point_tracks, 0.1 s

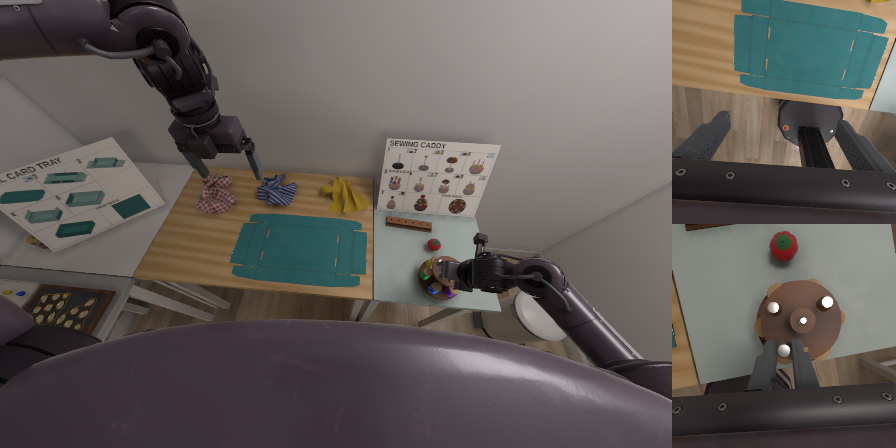R 341 148 675, 7 20 98, 98 18 -11, 15. L -229 -112 488, 0 52 85, 100 4 -3, 110. Base. Camera 821, 0 -52 -85
0: (468.4, 272.4, 0.558)
1: (441.9, 270.7, 0.677)
2: (454.0, 273.1, 0.674)
10: (202.0, 121.3, 0.386)
11: (259.4, 172.5, 0.487)
12: (200.6, 170.4, 0.490)
base: (0.000, 0.000, 0.000)

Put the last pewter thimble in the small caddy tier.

0: (476.6, 276.3, 0.554)
1: (451.6, 274.5, 0.672)
2: (458.5, 276.1, 0.669)
10: (202.1, 121.2, 0.386)
11: (259.5, 172.4, 0.486)
12: (200.7, 170.4, 0.490)
